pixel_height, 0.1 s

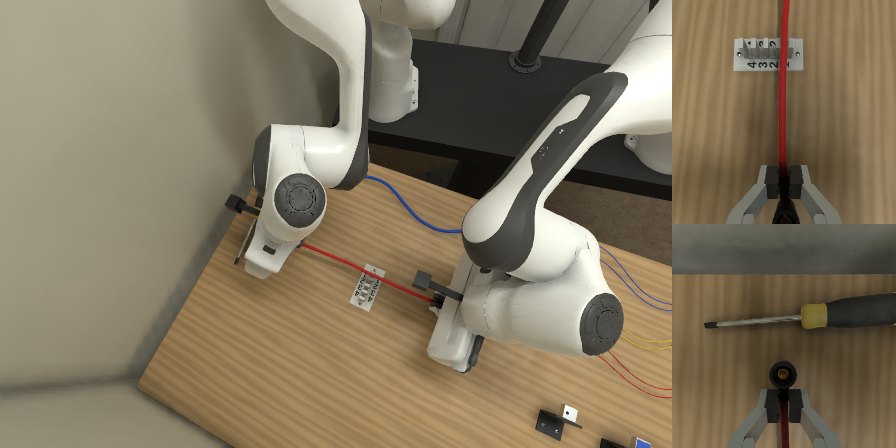R -190 662 237, -37 91 17, 42 0 91, 8. L 128 662 90, -45 87 21, 42 0 91, 8. Camera 711, -9 93 35, 100 10 0

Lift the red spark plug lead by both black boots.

R275232045500500500492 L438302046500500500492
